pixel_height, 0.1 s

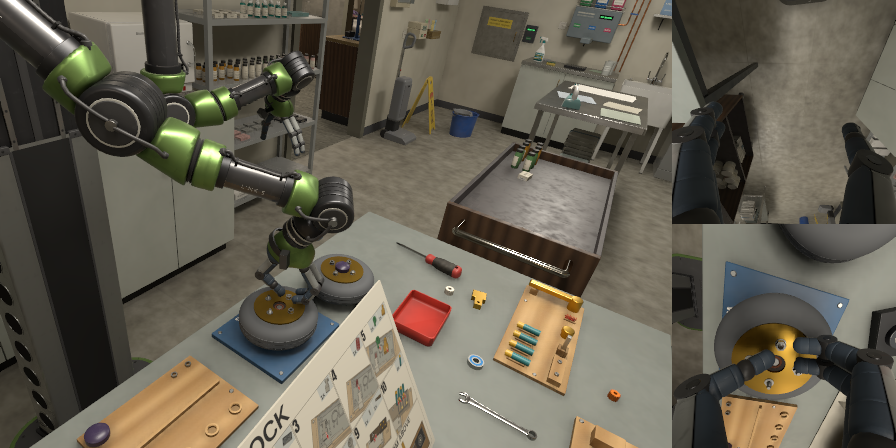R -25 567 667, 4 100 0, 97 -4 -22, 17, tips 0 -17 129, 12 17 130, -12 17 131. L -110 455 1229, 9 99 10, -79 1 61, 126, tips 0 75 145, 12 -74 147, -12 -74 147. Base. Camera 648, 6 50 86, 99 -12 0

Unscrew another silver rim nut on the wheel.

R286296081502573502501t500500499i500500500m500499500 L280141193 B500500500
